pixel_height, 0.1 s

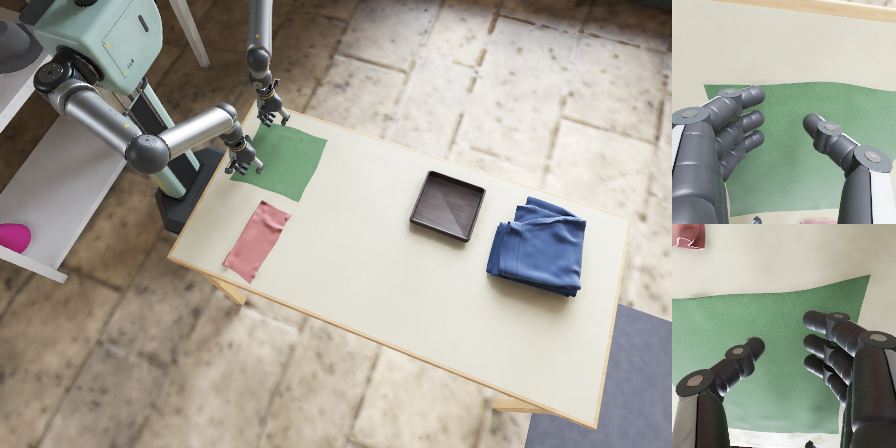R -355 1389 785, 9 100 -4, -93 9 37, 34, tips 0 -27 145, 23 25 146, 0 25 147, -23 26 146. L -273 1389 991, 8 100 -4, 93 -9 -36, 34, tips 0 26 145, 23 -25 147, 0 -25 146, -23 -25 147. Base. Camera 1443, -3 93 38, 100 3 0

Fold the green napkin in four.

R255172050502500506503t500498500i500501500m500501500r500502500 L282121051502500506503t500502500i500499500m500498500r500498500 B500500500
